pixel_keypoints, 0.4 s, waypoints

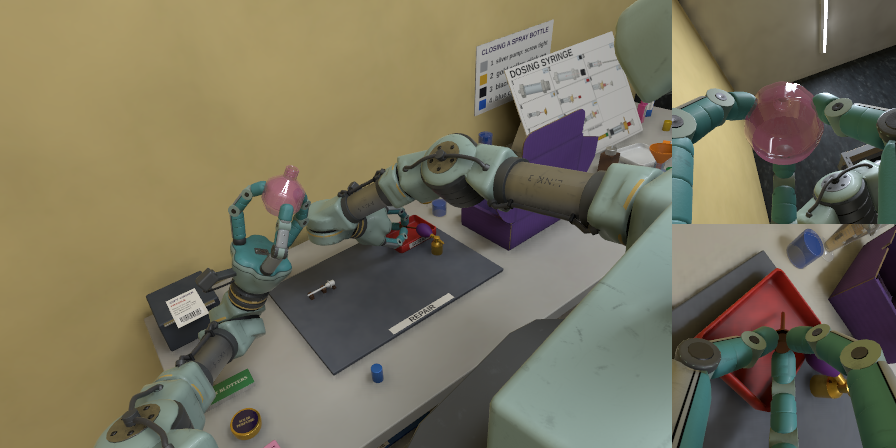R 147 7 1055, 70 4 71, 71 6 -70, 7, tips 0 -13 147, 10 5 146, -8 4 146. L -73 -32 630, 35 -80 -48, 26 58 -78, 43, tips 0 29 146, 26 -15 146, -25 -15 146. Base. Camera 668, -14 -82 -56

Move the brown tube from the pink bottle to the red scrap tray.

R524491482554494486565495481t500496501i504502500m496502501 L421563500449478509442448491t500478490i472515486m527516485 B499500500
